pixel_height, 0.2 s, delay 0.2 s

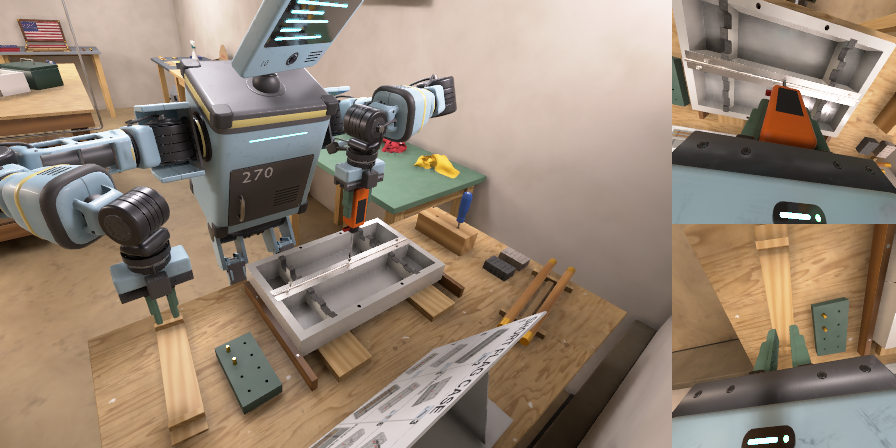R -281 485 424, 1 100 0, 81 0 59, 17. L 73 405 700, 0 100 -1, 80 0 59, 42. Base. Camera 643, 3 54 84, 100 -6 0

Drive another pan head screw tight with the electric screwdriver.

R165312159 L355211230500500500490 B500500500
